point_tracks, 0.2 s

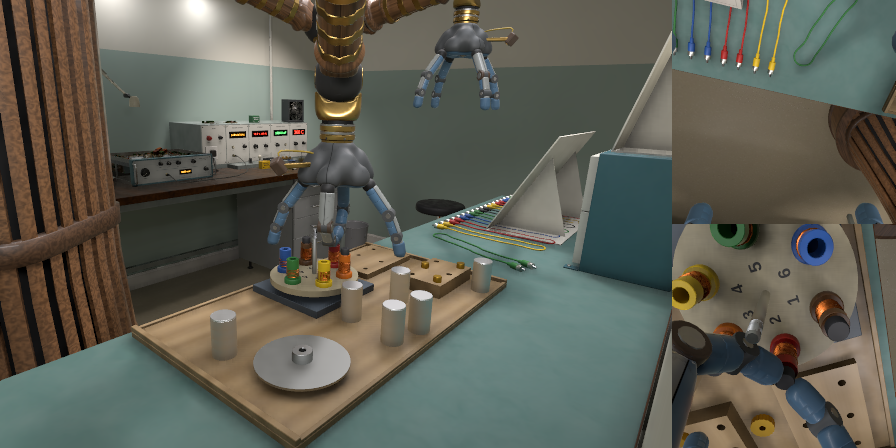R -2 34 798, -2 97 26, 24 -25 94, 11, tips 0 -15 162, 115 0 177, 1 15 163, -115 0 177. L 303 -302 1108, -3 96 26, 31 26 -91, 195, tips 0 110 179, 110 0 179, 0 -110 179, -110 0 179. Camera 330, 3 -96 -26
0: (335.3, 175.5, 0.767)
1: (331.6, 244.6, 0.783)
2: (335.7, 239.6, 0.812)
3: (0.000, -0.015, 0.162)
4: (0.115, 0.000, 0.177)
5: (0.001, 0.015, 0.163)
6: (-0.115, 0.000, 0.177)
10: (461.9, 50.0, 1.076)
11: (483.5, 102.0, 1.009)
12: (434.6, 101.1, 1.206)
13: (0.000, 0.110, 0.179)
14: (0.110, 0.000, 0.179)
15: (0.000, -0.110, 0.179)
16: (-0.110, 0.000, 0.179)

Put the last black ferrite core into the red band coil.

0: (336.3, 170.1, 0.765)
1: (332.4, 239.5, 0.781)
2: (336.7, 234.5, 0.811)
3: (0.000, -0.016, 0.162)
5: (0.001, 0.016, 0.162)
6: (-0.116, 0.000, 0.177)
10: (461.9, 50.0, 1.076)
11: (483.5, 101.9, 1.009)
12: (434.5, 101.0, 1.206)
